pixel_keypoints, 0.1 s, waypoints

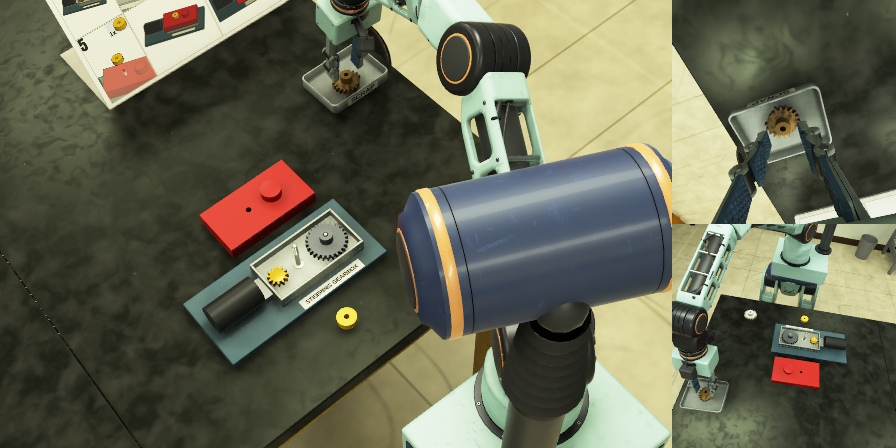R 16 -287 1690, -3 41 91, -82 51 -26, 40. Base. Camera 1295, -9 -56 -83

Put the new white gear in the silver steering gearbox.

R519198480529247483501279478 B500500500
